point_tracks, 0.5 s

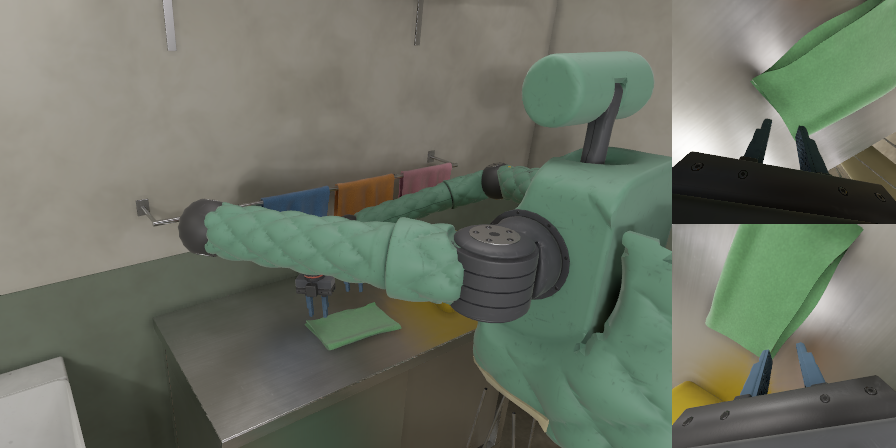R 61 212 1676, 10 95 28, -96 1 29, 35. L -53 270 1536, 8 93 35, 96 2 -28, 34. Base. Camera 948, 3 -92 -40
0: (350.2, 252.8, 1.642)
1: (361.4, 286.8, 1.668)
2: (345.5, 286.4, 1.684)
10: (313.6, 276.1, 1.494)
11: (326.1, 311.9, 1.529)
12: (309.1, 310.7, 1.544)
base: (0.000, 0.000, 0.000)

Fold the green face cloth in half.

0: (336.9, 258.2, 1.606)
1: (348.2, 291.2, 1.647)
2: (330.1, 292.9, 1.643)
10: (322.8, 282.3, 1.463)
11: (334.3, 316.0, 1.514)
12: (314.2, 317.4, 1.510)
